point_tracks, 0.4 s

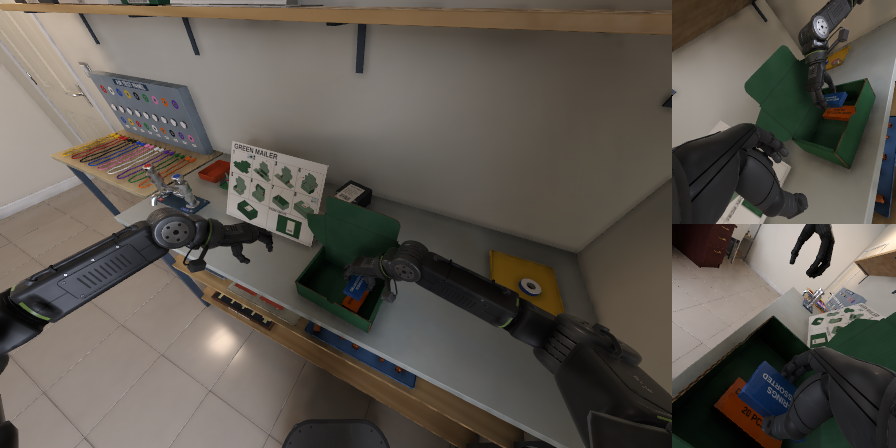R 64 169 638, -5 69 72, -85 -41 34, 45, tips 12 11 104, 20 69 105, 5 69 105, -9 36 47, -18 35 43. L -201 77 576, 14 63 77, -83 50 -26, 48, tips 13 -9 104, 18 -70 105, 3 -70 105, -11 -71 102, -23 -72 92. Base. Head 0 45. Camera 654, 0 -71 -71
0: (363.1, 258.1, 0.551)
1: (367.6, 288.2, 0.627)
2: (347.4, 276.8, 0.649)
3: (0.012, 0.011, 0.104)
4: (0.020, 0.069, 0.105)
5: (0.005, 0.069, 0.105)
6: (-0.009, 0.036, 0.047)
7: (-0.018, 0.035, 0.043)
10: (234.4, 223.5, 0.485)
11: (244.5, 259.9, 0.568)
12: (268.9, 245.8, 0.585)
13: (0.013, -0.009, 0.104)
14: (0.018, -0.070, 0.105)
15: (0.003, -0.070, 0.105)
16: (-0.011, -0.071, 0.102)
17: (-0.023, -0.072, 0.092)
base: (0.000, 0.000, 0.000)
head: (-0.005, 0.783)

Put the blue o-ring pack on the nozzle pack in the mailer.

0: (361.8, 268.8, 0.584)
1: (363.9, 294.7, 0.663)
2: (349.1, 286.1, 0.680)
3: (0.013, 0.023, 0.103)
4: (0.019, 0.062, 0.105)
5: (0.005, 0.062, 0.104)
6: (-0.009, 0.036, 0.046)
10: (234.6, 223.6, 0.484)
11: (244.7, 260.0, 0.567)
12: (269.1, 245.9, 0.585)
13: (0.013, -0.008, 0.104)
14: (0.017, -0.069, 0.105)
15: (0.004, -0.070, 0.105)
16: (-0.011, -0.070, 0.102)
17: (-0.023, -0.072, 0.091)
